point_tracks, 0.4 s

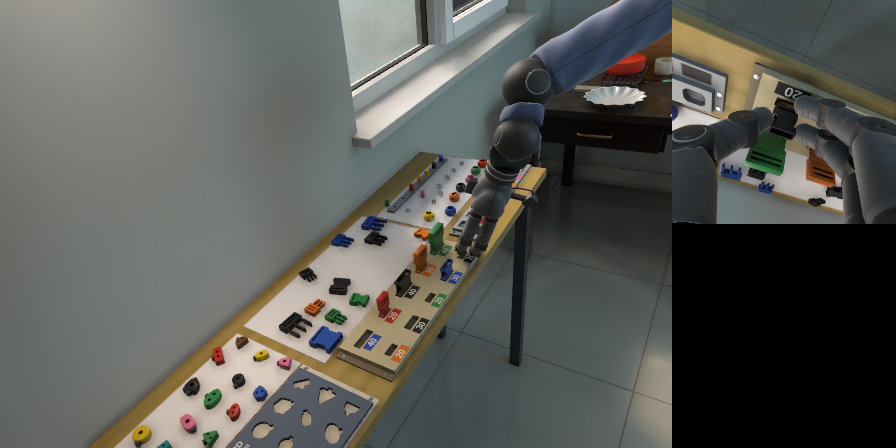R 286 33 1064, -14 70 70, -30 65 -70, 21, tips 0 -23 176, 15 19 177, -15 22 178. Base. Camera 691, -16 -84 -53
0: (487.7, 197.2, 0.980)
1: (469.0, 232.0, 1.078)
2: (467.0, 244.7, 1.050)
3: (0.000, -0.023, 0.176)
4: (0.015, 0.019, 0.177)
5: (-0.015, 0.022, 0.178)
base: (0.000, 0.000, 0.000)

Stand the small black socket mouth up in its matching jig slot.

0: (488.4, 200.5, 0.984)
1: (469.1, 237.1, 1.077)
2: (467.7, 245.1, 1.059)
3: (0.000, -0.020, 0.175)
5: (-0.015, 0.018, 0.177)
